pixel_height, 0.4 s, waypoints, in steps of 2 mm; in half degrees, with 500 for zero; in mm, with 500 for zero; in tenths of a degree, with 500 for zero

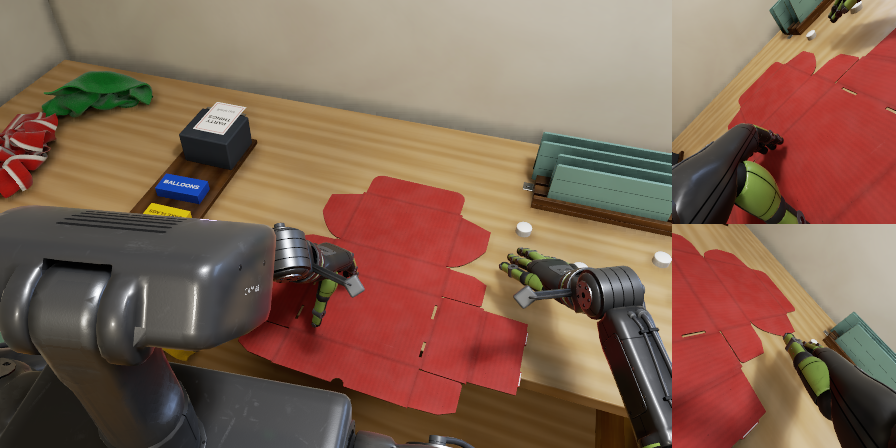R 315 778 572, -3 100 6, -9 -7 99, 28, tips 55 104 75, 26 140 101, 4 153 102, -17 142 101, -39 120 89. L -17 777 598, -1 100 -2, -51 -2 -86, 96, tips 15 12 123, 21 -106 124, 4 -107 125, -13 -107 122, -28 -104 102. Base. Camera 1618, -1 71 71, 100 2 0

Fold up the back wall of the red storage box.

R542295415513466501501t500500500i501503496m500500500r500503496l499502497 L372320416504509498500t500500500i500500500m500499500 B500500500
